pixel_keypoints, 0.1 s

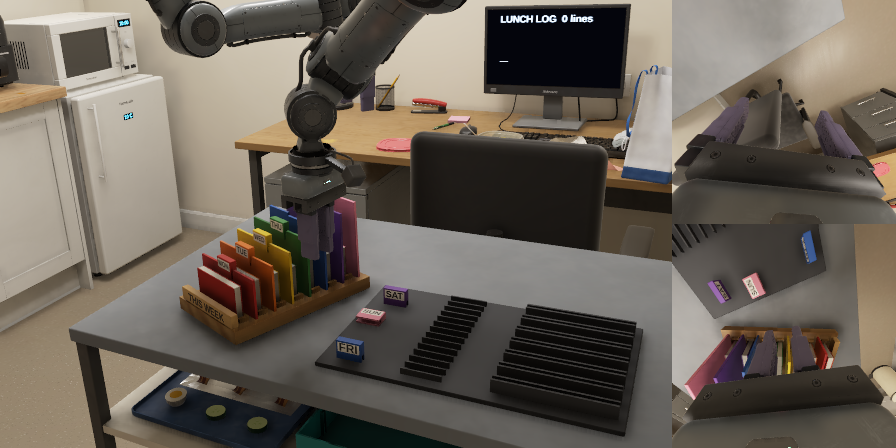R -29 35 1108, 4 93 36, -60 31 -73, 24. L 44 -266 1573, 4 93 36, -42 -31 85, 94. Base. Camera 1410, -4 -93 -36

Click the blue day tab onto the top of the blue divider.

R489458467500564470484581467 L517231500
